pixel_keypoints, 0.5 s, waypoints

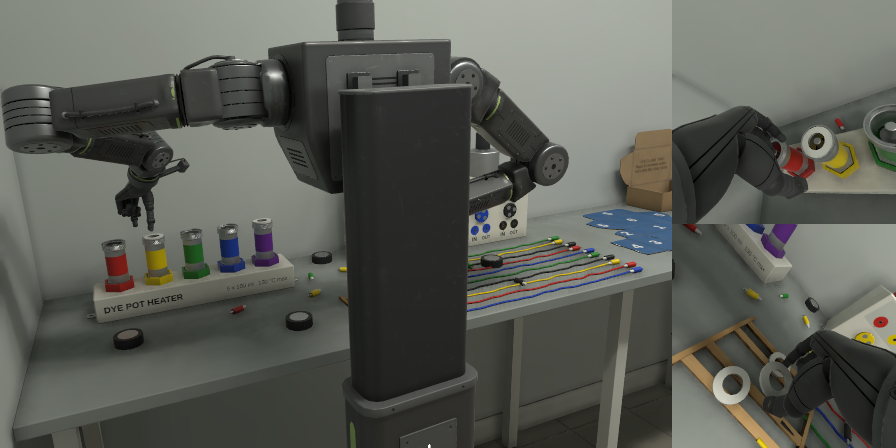R 133 131 1272, 5 96 26, -54 -20 82, 26, tips 12 13 104, 12 66 105, 5 37 53, -8 34 48, -18 34 44. L -440 0 1262, 4 96 26, 76 14 -63, 34, tips 13 -7 104, 13 -71 106, 5 -37 62, -8 -34 56, -18 -33 50. Base. Camera 528, -4 -96 -27

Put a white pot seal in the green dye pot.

R503475507512553516500549500t501513498i501487498m500500500r500499501l500500500 L284418456292502454290495460t500500500i500500500m500500499r500500499l500500499 B500500500
